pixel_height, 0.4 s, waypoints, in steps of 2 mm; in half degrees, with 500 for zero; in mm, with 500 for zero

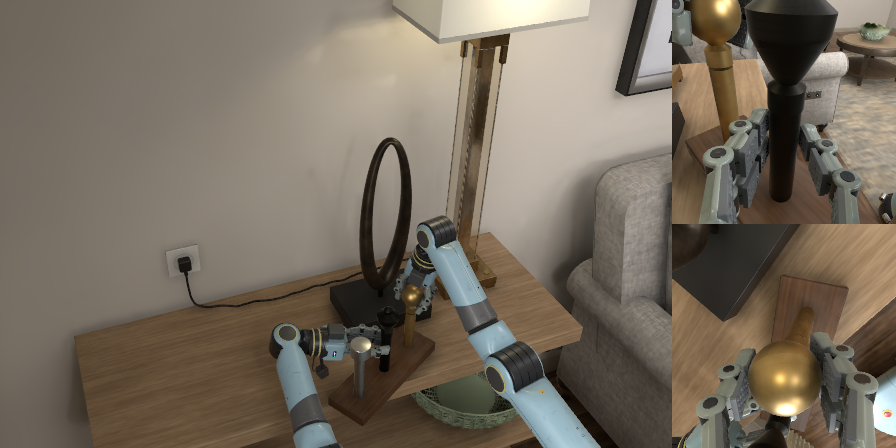R 180 1166 1341, -16 97 18, 87 23 -43, 46. L 117 1228 1261, 98 16 14, 14 4 -99, 25. Camera 2100, 0 58 82, 100 -1 0

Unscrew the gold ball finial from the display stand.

R409298469518412483517 L383343436497500499475
